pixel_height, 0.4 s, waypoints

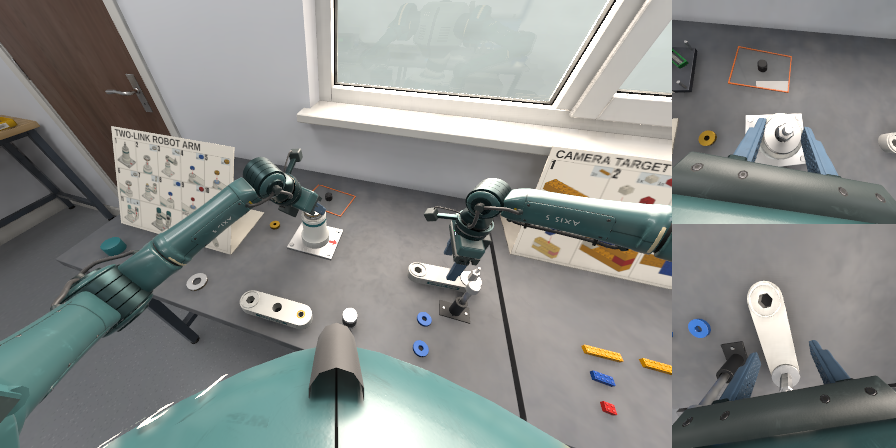R 288 489 349, 0 100 0, 24 0 97, 68. L -62 415 479, 34 78 52, 84 0 -54, 49. Base. Head 0 45. Camera 552, 0 71 71, 100 0 0

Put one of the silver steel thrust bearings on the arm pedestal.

R446269046500500500500 L312206138500500500517 B500500500 E498499
